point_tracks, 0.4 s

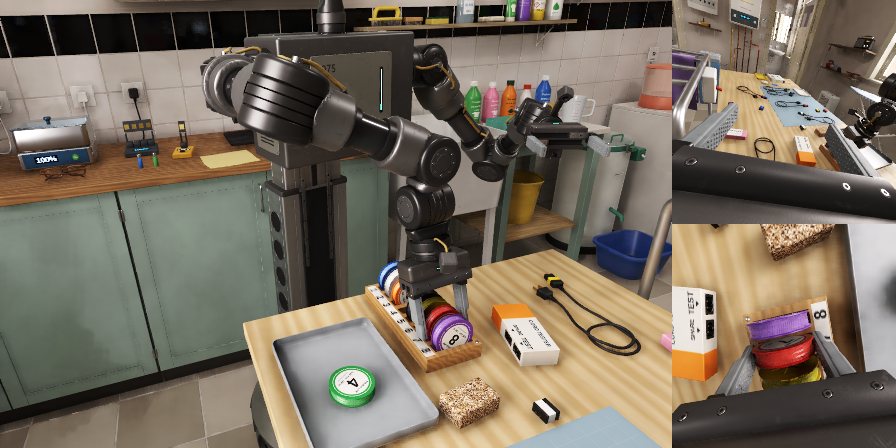R 179 168 754, 18 96 19, -93 23 -28, 69. L 465 -144 879, -5 47 -88, -100 -1 5, 110. Base. Camera 509, -3 -91 -40
0: (431.1, 255.3, 0.731)
1: (463.7, 315.5, 0.767)
2: (418.1, 331.1, 0.742)
10: (549.5, 131.6, 0.985)
11: (538.3, 149.2, 0.883)
12: (606.4, 149.3, 0.876)
base: (0.000, 0.000, 0.000)

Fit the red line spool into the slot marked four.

0: (430.6, 255.5, 0.731)
1: (461.3, 316.3, 0.765)
2: (420.8, 330.5, 0.743)
10: (549.6, 131.7, 0.985)
11: (538.3, 149.3, 0.882)
12: (606.4, 149.4, 0.875)
